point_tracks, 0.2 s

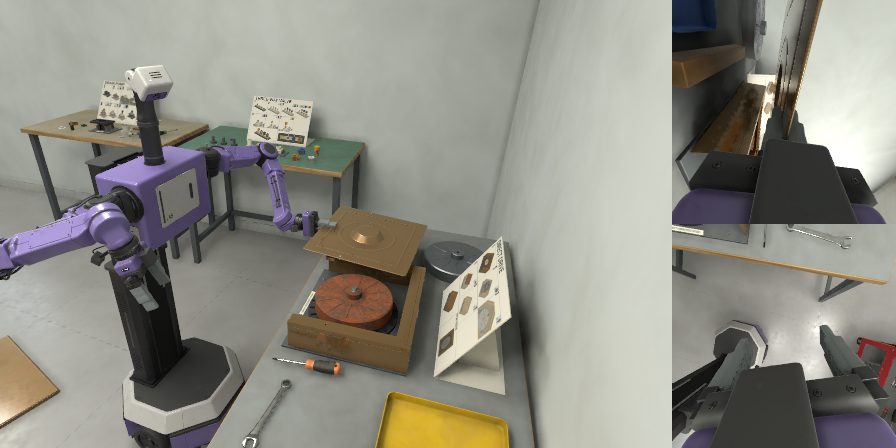R -445 168 1069, 34 81 47, 7 47 -88, 94. L -8 11 1676, 95 13 -27, -1 -89 -46, 9. Base. Camera 941, 3 -88 -47
0: (128.6, 253.0, 1.013)
1: (162.4, 277.3, 1.119)
2: (149.1, 305.5, 1.019)
10: (304.1, 222.0, 1.708)
11: (332.8, 222.6, 1.669)
12: (332.9, 229.3, 1.682)
base: (0.000, 0.000, 0.000)

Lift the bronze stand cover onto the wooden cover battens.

0: (127.9, 253.0, 1.012)
1: (161.8, 277.3, 1.119)
2: (148.4, 305.4, 1.019)
10: (307.9, 217.6, 1.758)
11: (335.9, 216.9, 1.722)
12: (336.3, 221.4, 1.730)
